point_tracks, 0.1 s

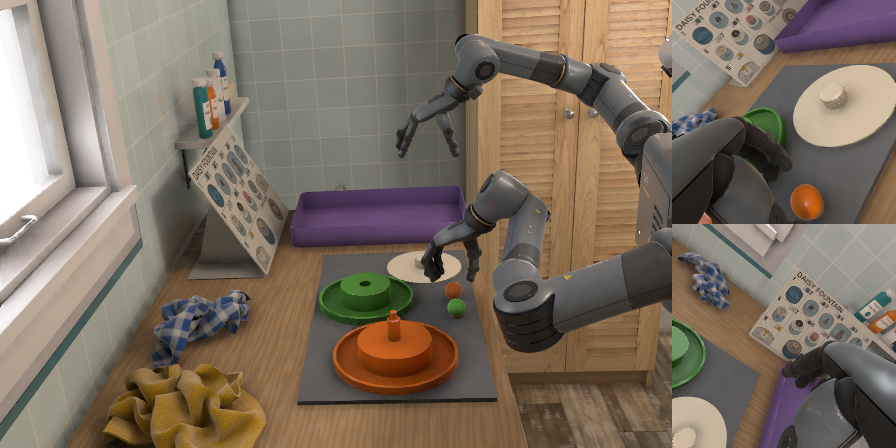R 207 -163 1682, 4 91 41, -98 -4 18, 96, tips 17 -13 122, 29 106 123, 6 107 125, -18 107 121. L 247 101 1568, 8 92 37, 88 12 -47, 51, tips 17 -13 124, 27 -81 125, 6 -81 124, -16 -81 121. Camera 776, -7 -92 -38
0: (428.1, 97.3, 1.633)
1: (453.8, 150.4, 1.672)
2: (401.6, 149.3, 1.693)
3: (0.017, -0.013, 0.122)
4: (0.029, 0.106, 0.123)
5: (0.006, 0.107, 0.125)
6: (-0.018, 0.107, 0.121)
10: (452.5, 218.2, 1.523)
11: (470.0, 274.1, 1.552)
12: (437.4, 269.1, 1.585)
13: (0.017, -0.013, 0.124)
14: (0.027, -0.081, 0.125)
15: (0.006, -0.081, 0.124)
16: (-0.016, -0.081, 0.121)

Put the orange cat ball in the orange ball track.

0: (428.3, 96.7, 1.634)
1: (453.6, 150.1, 1.672)
2: (401.5, 148.6, 1.694)
10: (452.2, 218.6, 1.524)
11: (469.8, 274.5, 1.553)
12: (437.1, 269.4, 1.586)
13: (0.017, -0.012, 0.124)
14: (0.026, -0.081, 0.125)
15: (0.006, -0.082, 0.125)
16: (-0.016, -0.082, 0.121)
